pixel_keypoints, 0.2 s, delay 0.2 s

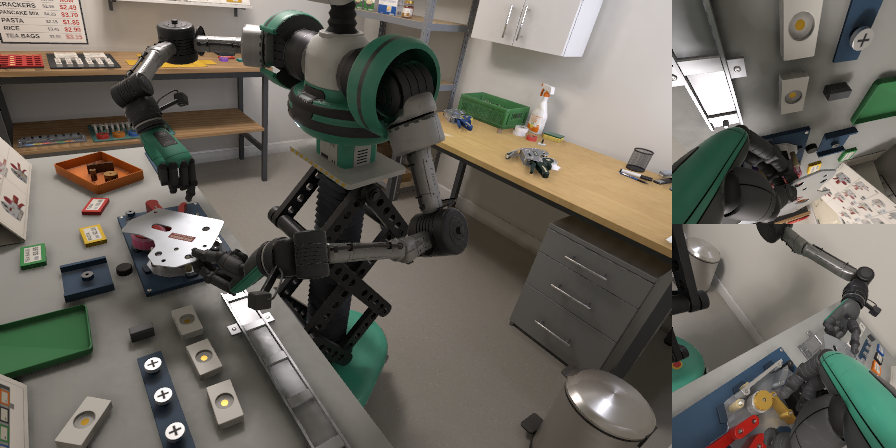R -338 -71 895, -10 86 50, 82 36 -45, 21, tips 15 22 124, 15 72 126, 6 43 73, -10 41 64, -21 39 59. L -237 56 709, -90 -39 20, 18 -74 -64, 0, tips 15 -42 124, 23 -53 124, 6 -53 125, -10 -43 56, -22 -42 51. Base. Camera 537, 10 -85 -51

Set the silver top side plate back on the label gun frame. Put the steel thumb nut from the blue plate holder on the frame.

R324349522328424523333432519t500500500i500500500m500500500r500499502l500500501 L376596508345528561346539561t510456471i495519490m499521487r500500500l500500500 B500500500
